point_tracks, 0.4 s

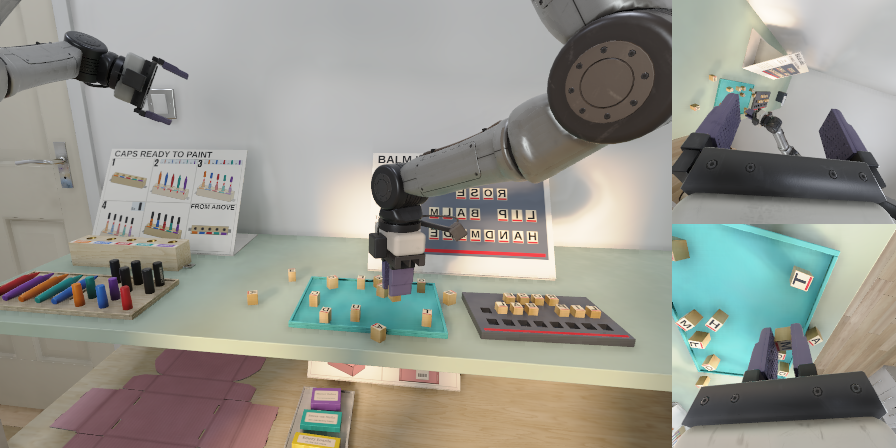R 105 105 655, 0 96 27, 26 26 -93, 19. L -351 -273 819, 85 32 41, 40 -91 -13, 94. Base. Camera 1151, 0 -96 -27
0: (398.6, 216.5, 0.622)
1: (391.3, 279.1, 0.673)
2: (400.4, 288.3, 0.637)
10: (112.3, 69.7, 0.770)
11: (182.3, 71.6, 0.812)
12: (163.9, 121.6, 0.826)
base: (0.000, 0.000, 0.000)

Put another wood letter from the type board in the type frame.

0: (426.6, 215.6, 0.628)
1: (414.0, 280.5, 0.667)
2: (430.7, 284.1, 0.653)
10: (112.3, 69.8, 0.770)
11: (182.3, 71.7, 0.812)
12: (163.9, 121.7, 0.826)
